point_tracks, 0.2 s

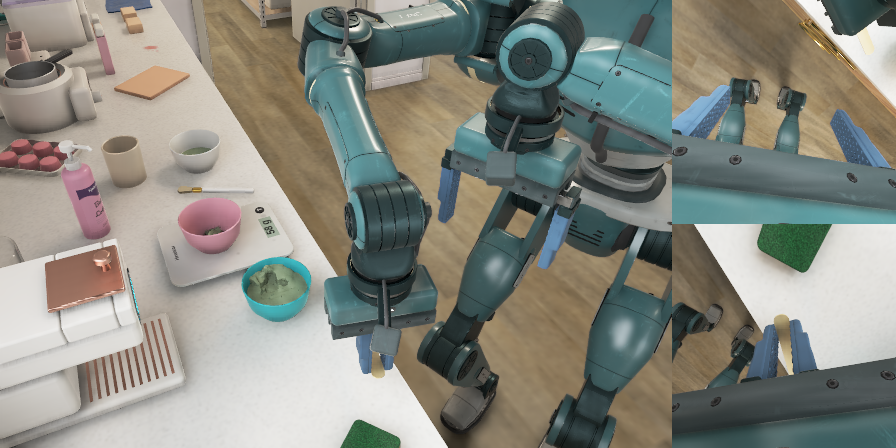R 47 157 635, 1 79 62, -98 13 -16, 15. L 175 8 602, 0 77 63, -78 -40 49, 110. Camera 592, 0 -77 -64
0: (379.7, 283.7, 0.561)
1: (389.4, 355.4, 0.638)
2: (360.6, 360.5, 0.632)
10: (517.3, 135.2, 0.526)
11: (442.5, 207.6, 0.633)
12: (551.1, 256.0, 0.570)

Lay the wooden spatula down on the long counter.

0: (381.0, 308.5, 0.578)
1: (383.9, 374.8, 0.656)
2: (367.8, 377.8, 0.652)
10: (517.2, 135.1, 0.526)
11: (442.5, 207.6, 0.633)
12: (551.1, 255.9, 0.570)
